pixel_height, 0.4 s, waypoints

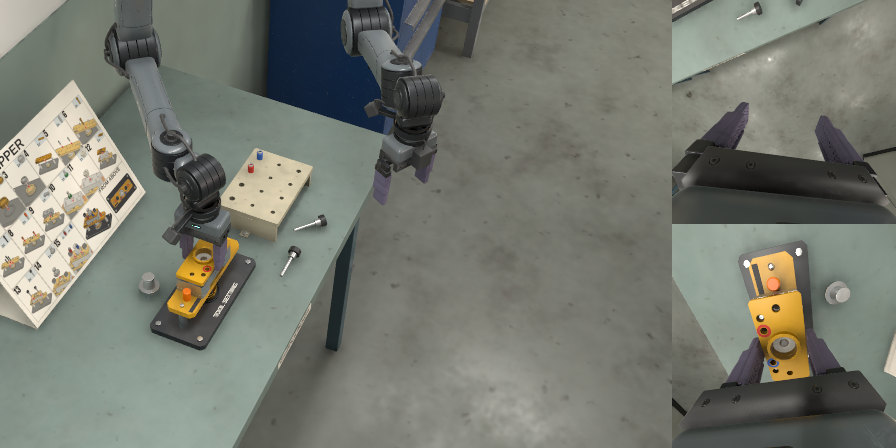R -144 1336 1192, 0 100 0, -93 0 36, 58. L 222 1168 1248, 0 100 0, 78 0 62, 94. Base. Camera 1461, 6 72 70, 100 -8 0

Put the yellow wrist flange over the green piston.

R203257120500500500490 L400184293 B500500500
